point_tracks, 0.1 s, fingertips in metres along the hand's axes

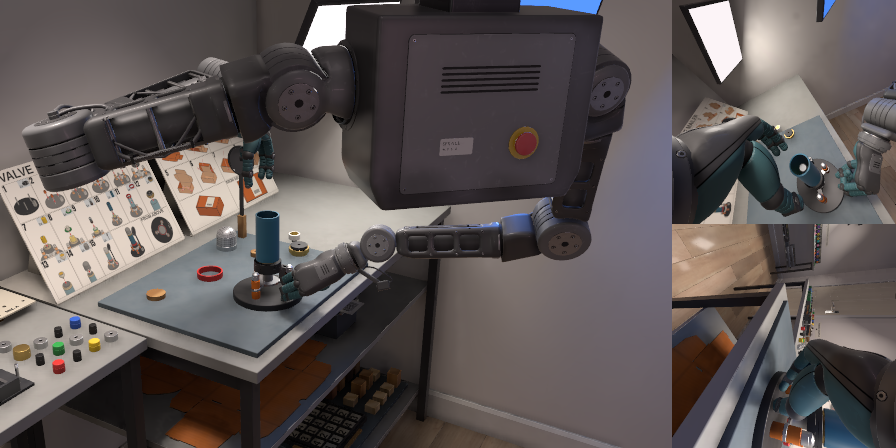R -96 148 1530, -60 37 71, -68 23 -69, 5, tips 14 32 125, 16 60 126, 6 44 74, -10 40 66. L -156 -94 1448, 1 96 28, -30 27 -92, 66, tips 15 -6 124, 23 -88 126, 7 -87 126, -10 -41 66. Base. Camera 738, 3 -93 -37
0: (322.9, 275.7, 1.445)
1: (293.4, 292.3, 1.539)
2: (284.9, 295.9, 1.522)
3 thumb: (0.014, 0.032, 0.125)
4 index: (0.016, 0.060, 0.126)
5 middle: (0.006, 0.044, 0.074)
6 ring: (-0.010, 0.040, 0.066)
10: (253.7, 114.7, 1.414)
11: (247.2, 180.2, 1.408)
12: (264.5, 171.2, 1.487)
13 thumb: (0.015, -0.006, 0.124)
14 index: (0.023, -0.088, 0.126)
15 middle: (0.007, -0.087, 0.126)
16 ring: (-0.010, -0.041, 0.066)
base: (0.000, 0.000, 0.000)

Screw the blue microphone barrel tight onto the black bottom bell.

0: (324.1, 281.1, 1.449)
1: (295.9, 298.3, 1.544)
2: (286.9, 302.3, 1.526)
3 thumb: (0.020, 0.031, 0.125)
4 index: (0.017, 0.061, 0.126)
10: (259.6, 107.9, 1.421)
11: (253.5, 173.3, 1.418)
12: (267.7, 163.3, 1.498)
14 index: (0.023, -0.087, 0.126)
16 ring: (-0.010, -0.040, 0.065)
